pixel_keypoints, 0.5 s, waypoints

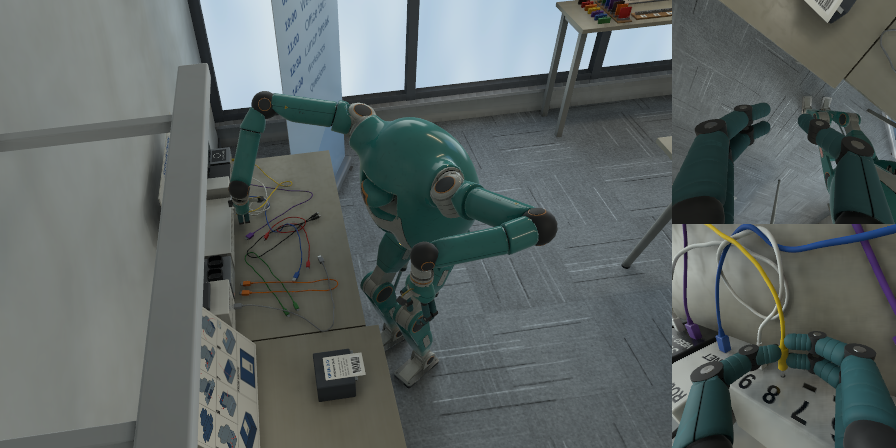R -356 -40 2299, -10 35 93, 23 92 -32, 3, tips 0 -11 129, 12 8 130, -12 9 131. L 221 244 1658, 1 70 71, -62 -55 55, 30, tips 0 24 145, 12 -23 146, -12 -23 146. Base. Camera 2312, -5 -73 -69

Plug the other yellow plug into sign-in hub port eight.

R403465499404481499405485500t500510494i500492495m500490494 L583590500574623499584638501t500500500i500500500m500499500 B500500500
